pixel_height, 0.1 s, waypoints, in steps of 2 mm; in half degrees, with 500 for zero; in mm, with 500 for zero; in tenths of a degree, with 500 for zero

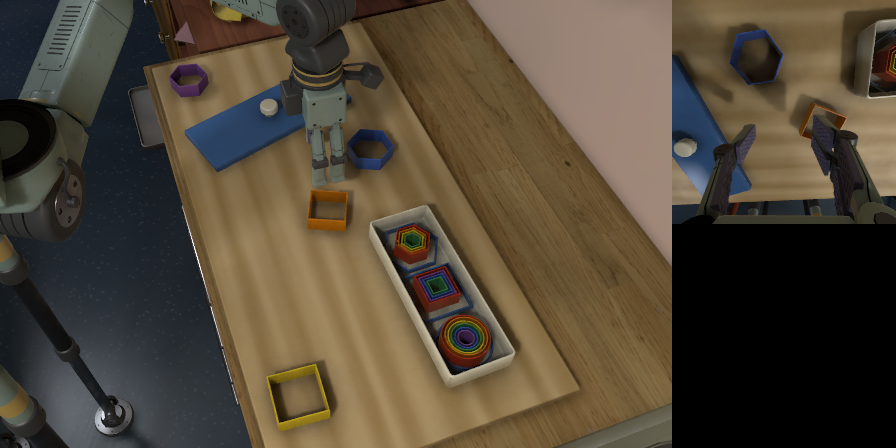R -18 739 680, 1 100 0, 28 0 -96, 70. Base. Camera 1727, 0 80 60, 100 -1 0

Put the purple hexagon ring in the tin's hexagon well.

R282125494500502501500 B500500500
